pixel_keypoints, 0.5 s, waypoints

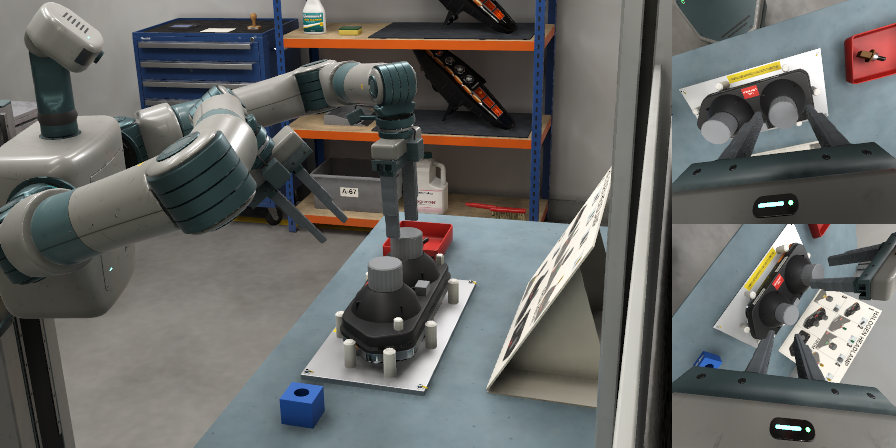R -11 1 1491, 64 64 43, 72 -69 -5, 36. L 122 -3 1692, 9 93 35, 43 -35 83, 81. Camera 775, -5 -93 -35

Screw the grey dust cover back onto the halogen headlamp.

R442426501 L483354538528414526511447528
